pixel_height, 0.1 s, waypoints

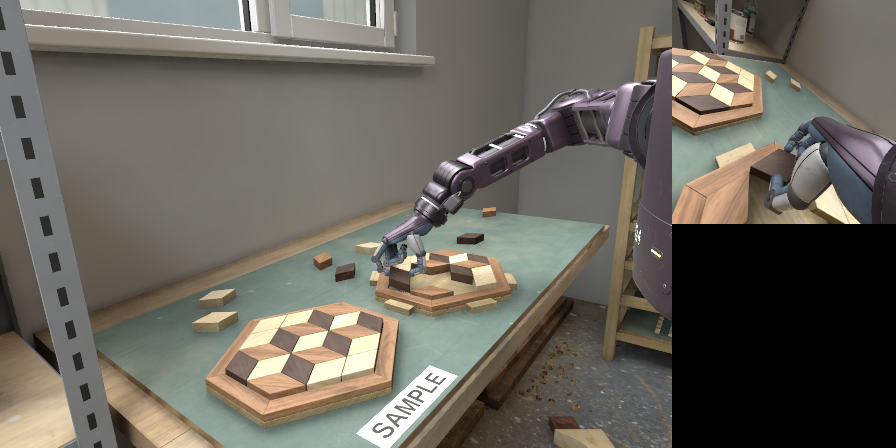R 98 309 750, -7 96 -29, -98 -1 20, 21, tips 14 16 91, 14 61 92, 5 37 56, -8 35 49, -18 34 45. Base. Camera 359, -1 26 97, 100 5 0

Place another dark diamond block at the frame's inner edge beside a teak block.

R398283036481500504485t500503499i501496499m500500500r500500499l500500500 B500500500
